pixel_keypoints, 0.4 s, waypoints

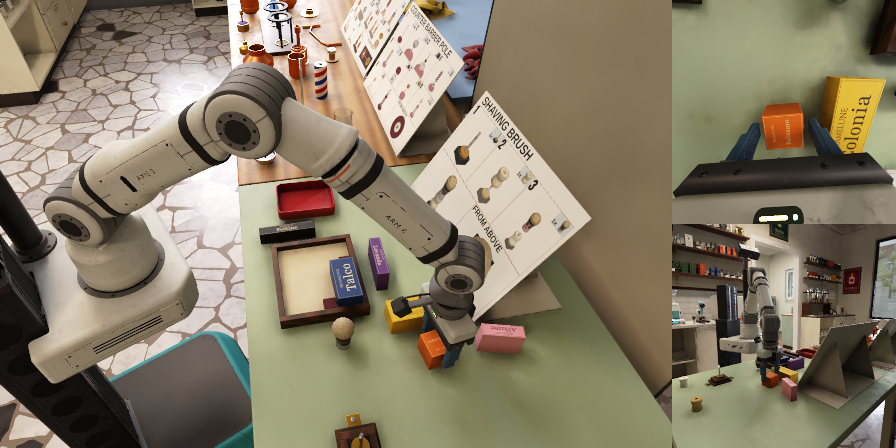R 187 219 860, 1 71 70, -32 -67 67, 68. Base. Camera 1565, -1 -71 -71

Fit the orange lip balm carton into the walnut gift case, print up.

R611619501607693517595661486 B500500500
